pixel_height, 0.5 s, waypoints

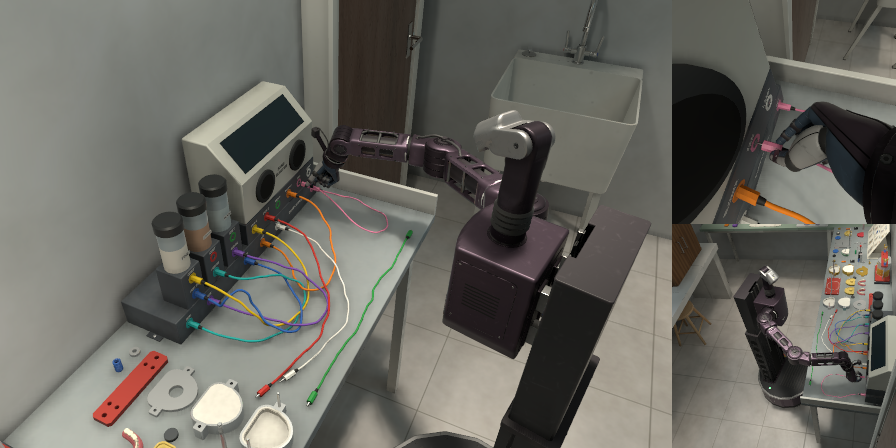R -70 906 1335, -70 69 -16, 40 57 72, 3, tips 13 28 105, 14 49 106, 5 38 52, -9 36 47, -18 35 42. Base. Camera 1012, 0 62 79, 100 0 0

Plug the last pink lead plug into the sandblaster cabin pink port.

R309183107500500500497t504522491i503479490m500500501r500500500l500500500 B500500500
